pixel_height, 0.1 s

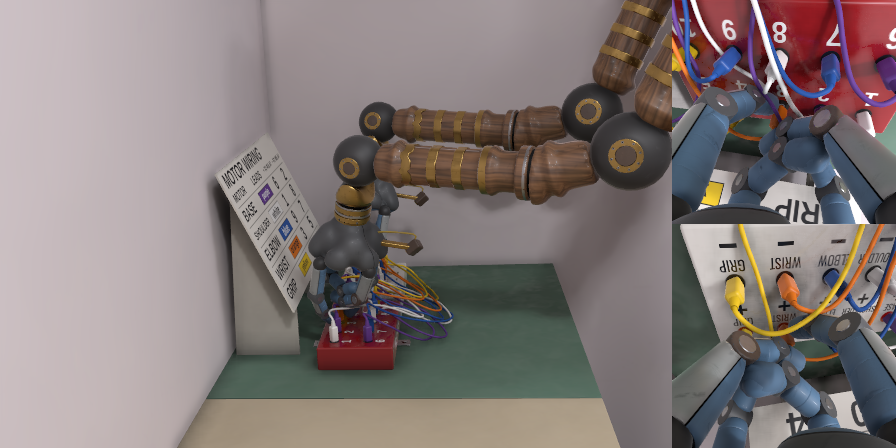R 12 532 1753, -21 97 -16, -76 -26 -59, 0, tips 0 14 158, 19 0 179, 0 -24 112, -20 0 179. L -25 535 1465, -16 97 21, 59 26 -76, 0, tips 0 -17 150, 20 -1 179, 0 25 112, -20 0 179. Base. Camera 600, -2 25 97, 100 6 0

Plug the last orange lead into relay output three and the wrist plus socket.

R357265056500500499500t500486509i500500500m500498502r500500500 L341316054500500500501t500509513i500501500m500501501r500500500 B500500500
